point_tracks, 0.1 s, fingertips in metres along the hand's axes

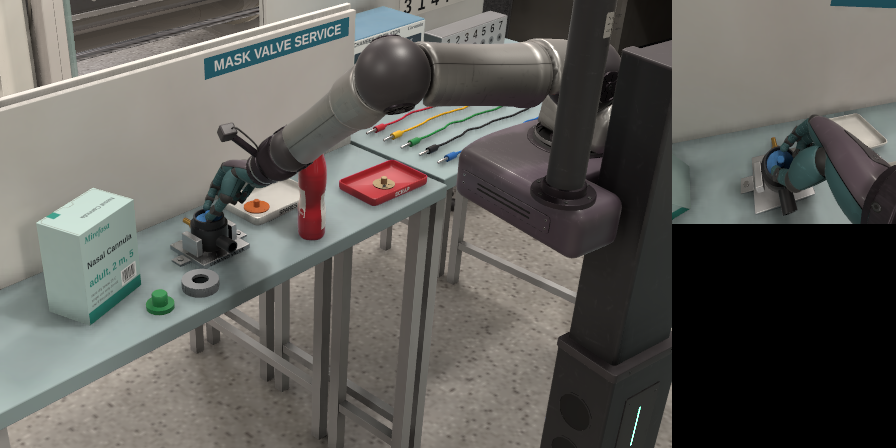R -227 -26 1659, -57 77 28, -24 -49 84, 13, tips 15 27 124, 15 67 125, 7 44 72, -10 40 66, -21 40 58. Base. Camera 1784, 3 -87 -50
0: (245.1, 155.7, 1.625)
1: (210.1, 212.9, 1.645)
2: (207.8, 204.2, 1.673)
3 thumb: (0.015, 0.027, 0.124)
4 index: (0.015, 0.067, 0.125)
5 middle: (0.007, 0.044, 0.072)
6 ring: (-0.010, 0.040, 0.066)
7 little: (-0.021, 0.040, 0.058)
base: (0.000, 0.000, 0.000)

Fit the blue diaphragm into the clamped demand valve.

0: (245.0, 155.0, 1.625)
1: (210.0, 212.4, 1.644)
2: (207.6, 203.5, 1.673)
4 index: (0.015, 0.068, 0.125)
5 middle: (0.007, 0.044, 0.074)
7 little: (-0.021, 0.039, 0.059)
